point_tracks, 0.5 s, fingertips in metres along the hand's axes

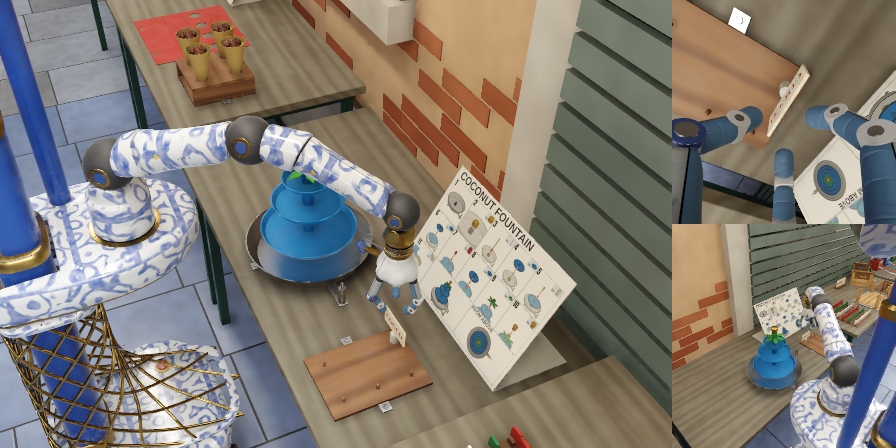R 126 167 1586, 1 76 65, 92 -26 30, 41, tips 0 -28 146, 25 14 147, -24 14 147. Base. Camera 2046, 0 -75 -66
0: (396.8, 260.6, 1.508)
1: (381.4, 305.8, 1.577)
2: (406.8, 297.4, 1.595)
3 thumb: (0.000, -0.028, 0.146)
4 index: (0.025, 0.014, 0.147)
5 middle: (-0.024, 0.014, 0.147)
base: (0.000, 0.000, 0.000)

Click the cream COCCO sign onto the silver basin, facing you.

0: (397.8, 267.9, 1.523)
1: (384.6, 311.7, 1.593)
2: (405.8, 304.7, 1.608)
3 thumb: (0.000, -0.024, 0.146)
4 index: (0.021, 0.011, 0.147)
5 middle: (-0.020, 0.011, 0.147)
